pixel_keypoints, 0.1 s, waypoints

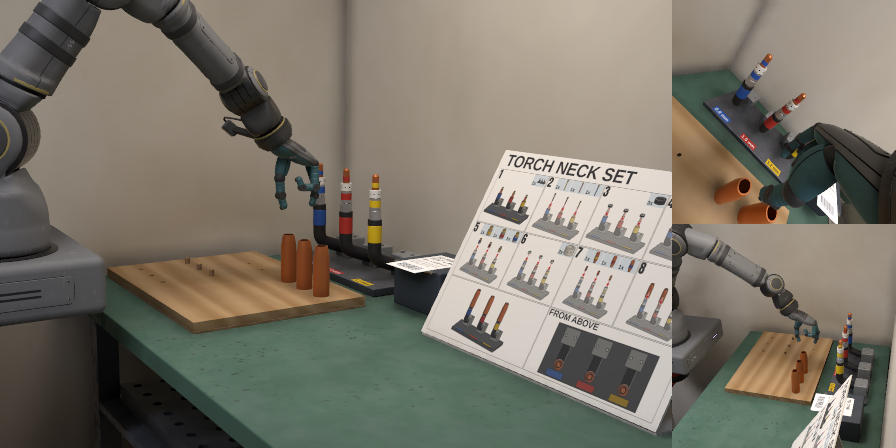R -64 -39 1528, 0 98 18, 86 -9 51, 28, tips 12 11 105, 13 67 105, 6 37 62. Base. Camera 396, 1 -98 -18

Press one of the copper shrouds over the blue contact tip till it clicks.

R453397504439503502466499505t500500500i500500500m500500500 B500500500
